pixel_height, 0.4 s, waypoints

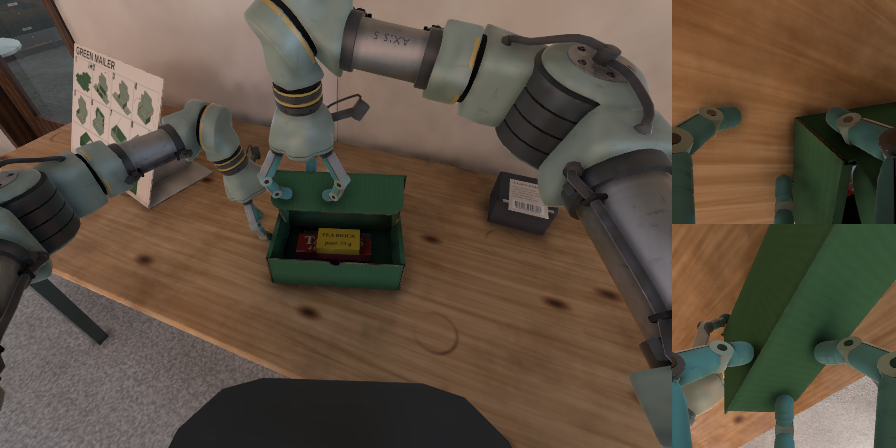R -44 324 413, 1 99 13, -7 13 -99, 58, tips 0 -37 139, 32 19 139, -32 19 139. L -139 491 513, 34 94 3, 84 -32 43, 85, tips 0 50 147, 44 -25 147, -44 -25 147. Base. Head 2 45. Camera 525, 0 71 71, 100 0 0

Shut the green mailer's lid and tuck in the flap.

R308205163516500499499t500500500i500499500m499499501 L274220033500500500501t500500500i500499500m500500500 B500500500 E500500
